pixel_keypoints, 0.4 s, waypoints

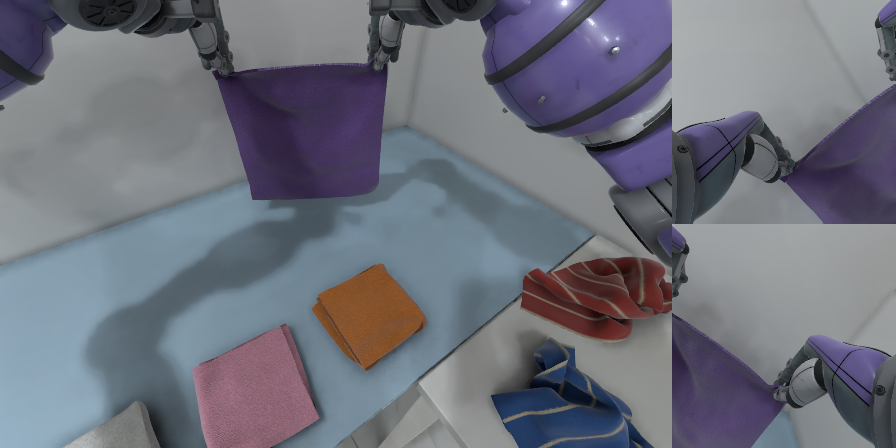R 65 -258 439, -11 29 95, -20 -94 27, 0, tips 16 37 125, 22 52 126, 5 50 127, -12 47 122. L -168 -240 426, 2 28 96, -5 96 -28, 0, tips 14 -41 124, 21 -46 124, 5 -51 127, -12 -47 122. Base. Head -6 46. Camera 1277, 0 -70 -72

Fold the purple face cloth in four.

R567128498543257498540242499t503535483i497479490m500486493r500501500 L343133500387267500389251500t505468484i497517491m500513493r500500500 B499500505 E500500
